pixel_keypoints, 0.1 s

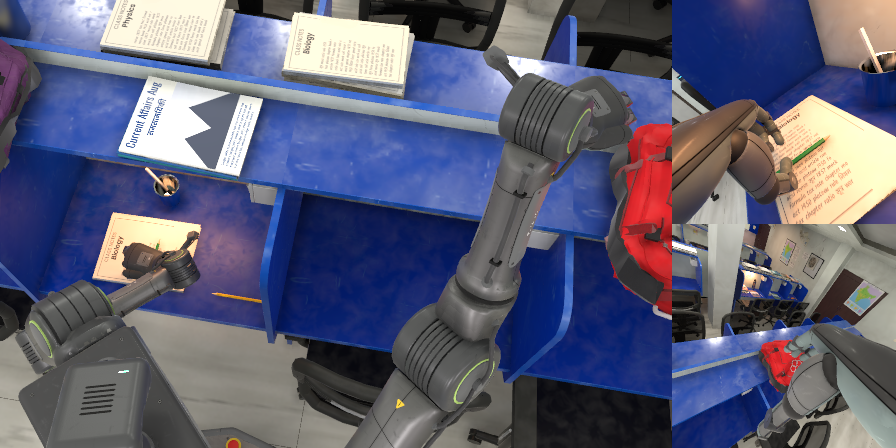R 300 -124 961, -3 25 97, 87 -47 14, 114, tips 18 -13 147, 25 124 148, 5 125 149, -15 125 145, -33 123 122. L -496 104 1880, -15 26 95, 92 38 4, 12, tips 21 -35 128, 21 -77 130, 7 -52 88, -12 -48 79, -25 -46 71. Camera 2563, 4 -43 -90

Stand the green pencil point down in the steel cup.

R752306500t500500500i500500500m500500500r500500500 L304556500319571501304566501t500500500i500500500m500500499r500500499l500500499
